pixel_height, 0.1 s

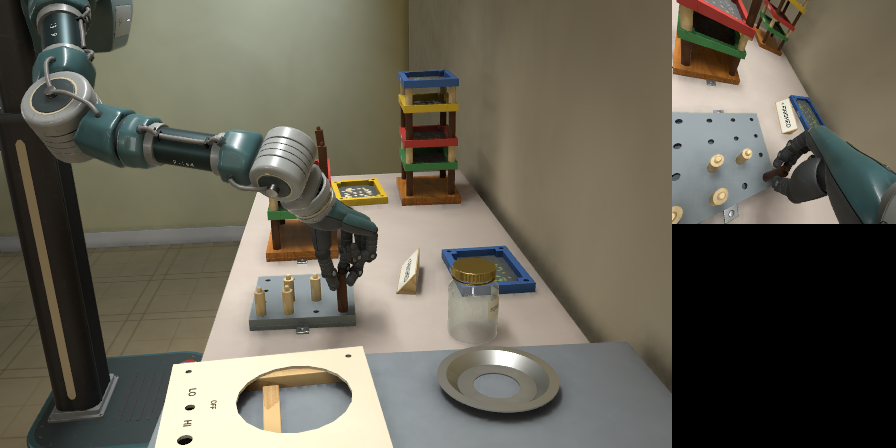R -11 396 891, 0 100 1, 70 -1 71, 10, tips 15 33 125, 24 57 126, 7 58 126, -10 40 66, -21 39 60. Base. Camera 469, -1 33 94, 100 4 0

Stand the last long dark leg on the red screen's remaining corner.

R340275074500500500490t502514494i498494496m499495496r500500498l500500497 B500500500
